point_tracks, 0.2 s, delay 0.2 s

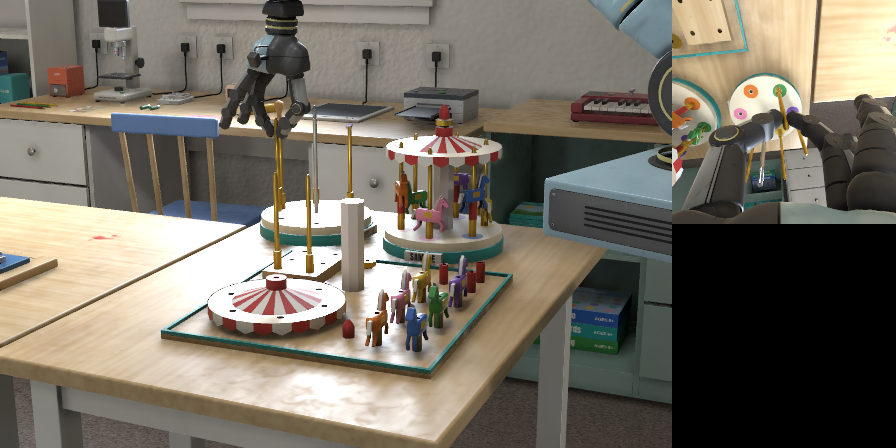R -113 -186 2039, -6 95 30, -85 -21 48, 2, tips 0 -13 175, 30 99 175, 0 12 177, -30 99 174. Base. Camera 575, -1 -97 -26
0: (278.7, 62.5, 2.003)
1: (280.5, 126.3, 2.034)
2: (270.8, 124.4, 2.044)
3: (0.000, -0.013, 0.175)
4: (0.030, 0.099, 0.175)
5: (0.000, 0.012, 0.177)
6: (-0.030, 0.099, 0.174)
base: (0.000, 0.000, 0.000)

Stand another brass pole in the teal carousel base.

0: (280.9, 61.9, 2.018)
1: (281.9, 125.1, 2.050)
2: (273.2, 123.3, 2.059)
3: (0.000, -0.003, 0.171)
4: (0.030, 0.094, 0.176)
5: (0.000, -0.004, 0.170)
6: (-0.030, 0.095, 0.176)
